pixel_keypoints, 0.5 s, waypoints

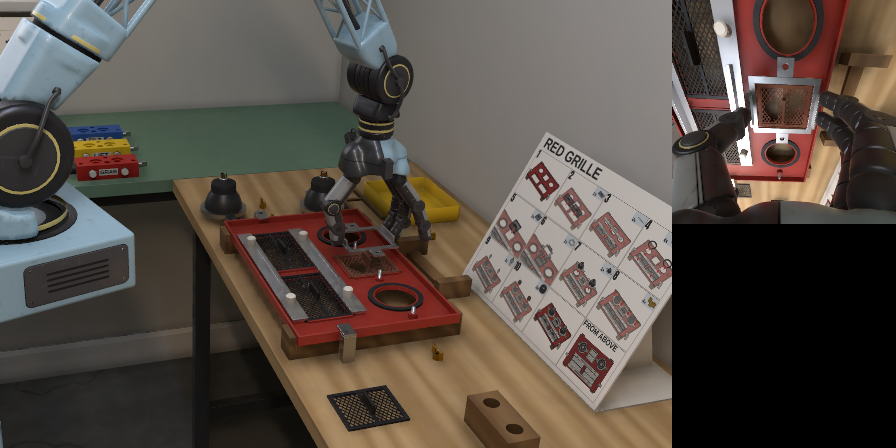R 55 11 1614, -6 91 41, 93 -10 35, 86, tips 0 -56 176, 30 53 178, 0 53 178, -30 97 175. Camera 728, 6 -91 -41

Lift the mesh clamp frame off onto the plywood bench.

R509362555481458555528452551t500522498i500483499m500482499r500499501
